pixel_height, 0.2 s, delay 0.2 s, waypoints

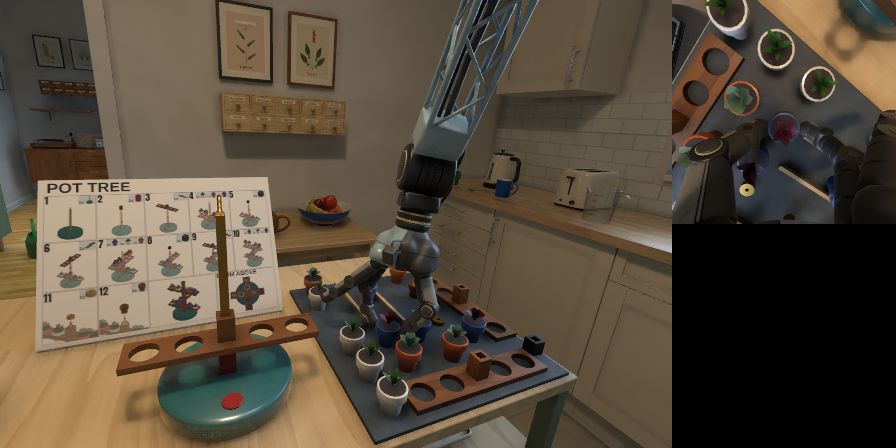R 115 346 536, -15 98 -15, -84 -4 55, 40, tips 0 -33 176, 30 122 159, 0 31 178, -30 124 157. Camera 399, 2 29 96, 100 -5 0

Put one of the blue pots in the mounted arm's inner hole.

R389319056500501499485t500504499i500501499m500493498r500497503
